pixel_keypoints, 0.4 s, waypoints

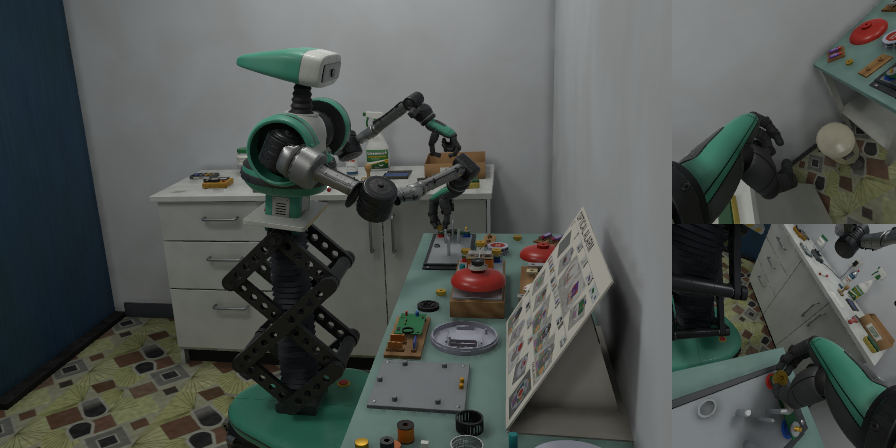R 320 5 2088, 7 96 28, -48 -21 85, 19, tips 15 31 125, 23 66 125, 6 65 125, -10 40 66, -21 39 59. L 370 -222 2337, 7 96 28, -94 -3 33, 12, tips 18 -28 106, 18 -66 108, 6 -43 74, -9 -40 66, -22 -39 59. Base. Camera 648, -7 -96 -28

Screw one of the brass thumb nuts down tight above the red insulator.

R602443500601503503604500497t501513495i499495498m500494498r500500495l501501496 L606349500601401501613401499i500500499m500500500r500500500l500500499 B500500500
